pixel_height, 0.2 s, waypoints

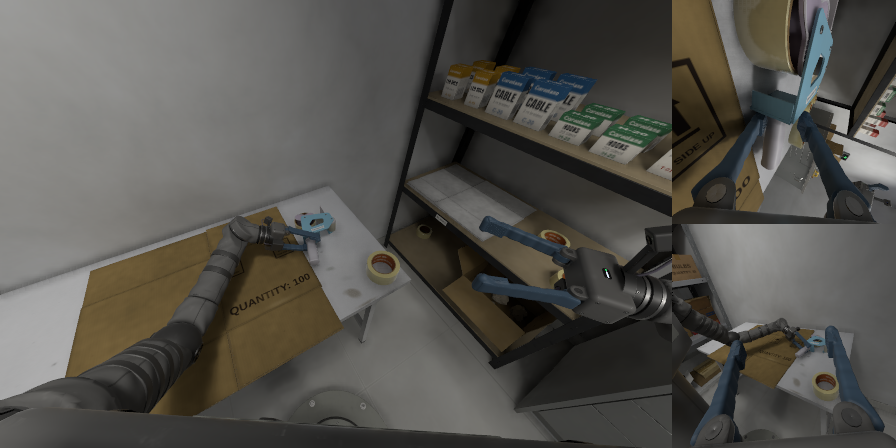R 254 306 229, -88 7 47, 47 0 88, 124. L -85 639 514, 87 46 19, 45 -89 10, 45. Camera 677, 0 72 69, 100 0 0

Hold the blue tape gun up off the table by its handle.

R485250371 L312242037500500499460
